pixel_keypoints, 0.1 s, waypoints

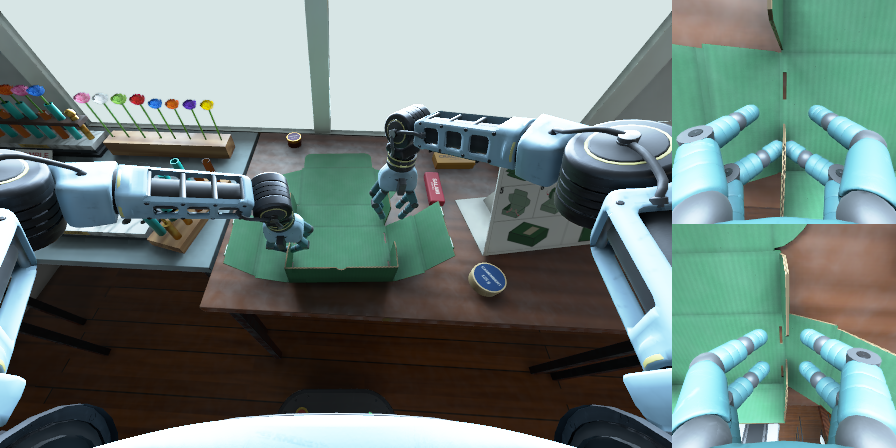R 138 -37 675, 0 67 74, 100 0 0, 30, tips 19 -23 131, 19 23 131, -19 23 131, -19 -23 131. L -112 46 663, 0 41 91, 100 -1 0, 45, tips 19 31 131, 19 -31 131, -19 -7 125, -19 7 125. Base. Head 0 54. Camera 616, 0 -59 -81

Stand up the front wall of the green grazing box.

R560414531541466540562465540t500500500i500500500m500500500r500500500 L445498502465527503442527503t500500500i500500500m500514492r500486492 B499501500 E501500
